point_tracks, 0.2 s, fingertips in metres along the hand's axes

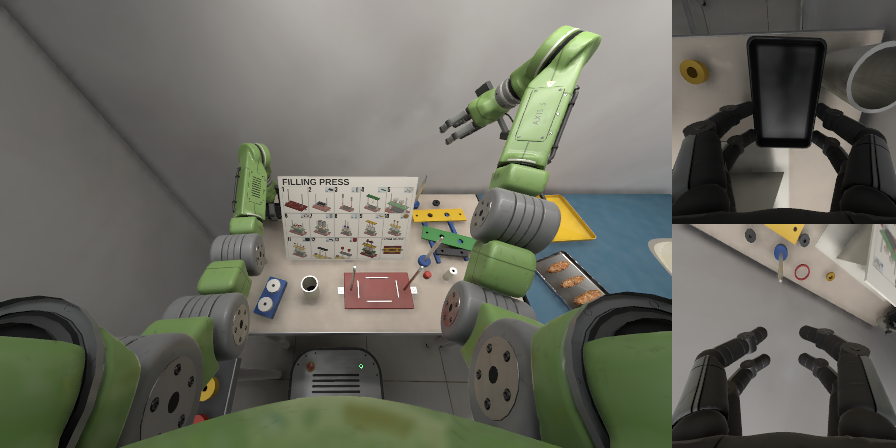R 336 -262 639, -25 13 96, -86 42 -28, 35, tips 18 -26 146, 18 25 147, -18 25 147, -18 -25 147. L -241 -55 866, -1 55 83, 6 -83 55, 64, tips 18 40 146, 18 -39 146, -18 -40 146, -18 40 146. Base. Camera 1585, 0 -56 -83
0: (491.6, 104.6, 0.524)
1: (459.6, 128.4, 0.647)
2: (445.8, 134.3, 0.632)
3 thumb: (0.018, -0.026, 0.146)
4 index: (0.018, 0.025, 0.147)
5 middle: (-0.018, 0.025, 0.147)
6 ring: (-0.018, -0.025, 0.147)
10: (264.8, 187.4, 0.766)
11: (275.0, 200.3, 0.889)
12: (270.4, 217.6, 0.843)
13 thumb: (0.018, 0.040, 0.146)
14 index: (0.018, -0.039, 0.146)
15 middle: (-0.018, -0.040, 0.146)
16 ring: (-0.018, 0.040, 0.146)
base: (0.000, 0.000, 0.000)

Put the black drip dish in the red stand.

0: (491.6, 104.7, 0.524)
1: (459.7, 128.4, 0.647)
2: (445.8, 134.4, 0.631)
4 index: (0.018, 0.026, 0.147)
5 middle: (-0.018, 0.026, 0.147)
6 ring: (-0.018, -0.026, 0.147)
10: (260.9, 180.0, 0.733)
11: (271.5, 196.1, 0.852)
12: (267.4, 210.6, 0.813)
13 thumb: (0.018, 0.017, 0.142)
14 index: (0.018, -0.005, 0.137)
15 middle: (-0.018, -0.005, 0.137)
16 ring: (-0.018, 0.005, 0.137)
